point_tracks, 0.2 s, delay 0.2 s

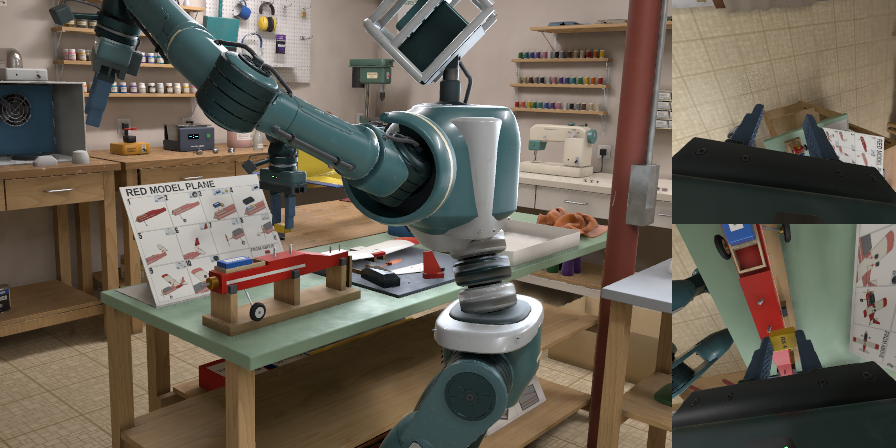R -122 -4 1622, -1 98 20, -72 -14 68, 33. L -380 -174 1110, -36 89 26, -33 -39 86, 56. Base. Camera 517, 2 -98 -19
0: (281.6, 169.0, 1.598)
1: (289.7, 222.8, 1.604)
2: (274.2, 219.6, 1.640)
10: (113.9, 38.1, 1.079)
11: (91.7, 105.9, 1.143)
12: (93.4, 118.1, 1.078)
base: (0.000, 0.000, 0.000)

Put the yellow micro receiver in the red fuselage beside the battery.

0: (255.2, 178.0, 1.516)
1: (258.7, 233.6, 1.532)
2: (252.8, 232.2, 1.545)
10: (113.8, 38.1, 1.079)
11: (91.6, 105.9, 1.143)
12: (93.3, 118.2, 1.078)
